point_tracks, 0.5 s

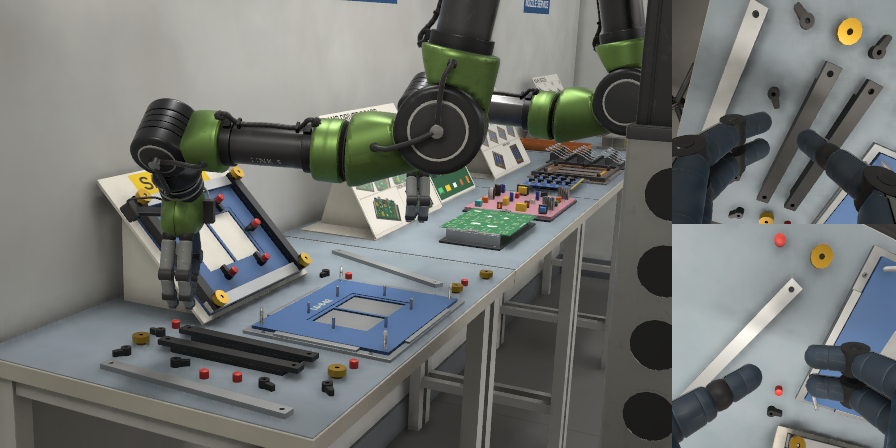R 143 -7 1660, -3 98 20, -1 20 -98, 29, tips 0 -24 130, 12 22 130, -12 22 130. L -207 95 1247, -2 98 22, 13 -21 97, 19, tips 0 19 145, 12 -18 147, -12 -18 147. Base. Camera 468, 3 -98 -22
0: (416.6, 154.0, 1.635)
1: (412.2, 216.5, 1.684)
2: (414.3, 221.9, 1.636)
3: (0.000, -0.024, 0.130)
4: (0.012, 0.022, 0.130)
5: (-0.012, 0.022, 0.130)
10: (183.0, 206.8, 1.221)
11: (188.3, 288.1, 1.266)
12: (180.0, 296.4, 1.228)
13: (0.000, 0.019, 0.145)
14: (0.012, -0.018, 0.147)
15: (-0.012, -0.018, 0.147)
base: (0.000, 0.000, 0.000)

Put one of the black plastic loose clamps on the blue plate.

0: (389.7, 185.8, 1.732)
1: (394.6, 245.0, 1.775)
2: (377.7, 248.6, 1.740)
4: (0.012, 0.023, 0.130)
5: (-0.012, 0.023, 0.130)
10: (175.4, 239.8, 1.222)
11: (183.4, 320.1, 1.267)
12: (170.0, 328.9, 1.230)
14: (0.012, -0.018, 0.146)
15: (-0.012, -0.018, 0.146)
